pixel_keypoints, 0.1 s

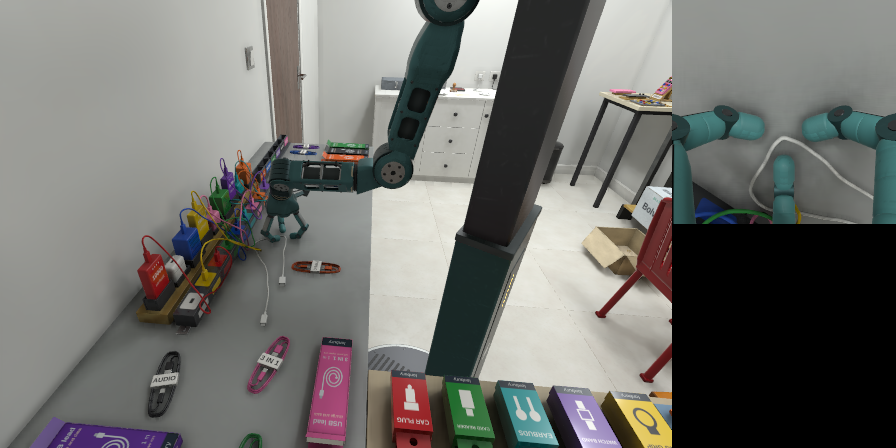R -152 40 1035, -1 85 53, 28 51 -81, 34, tips 0 -26 137, 22 12 136, -22 12 136. Base. Camera 580, 1 -85 -53

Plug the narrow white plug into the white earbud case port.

R444466498445510502448528495t500497499i501501500m499501500 B500500500
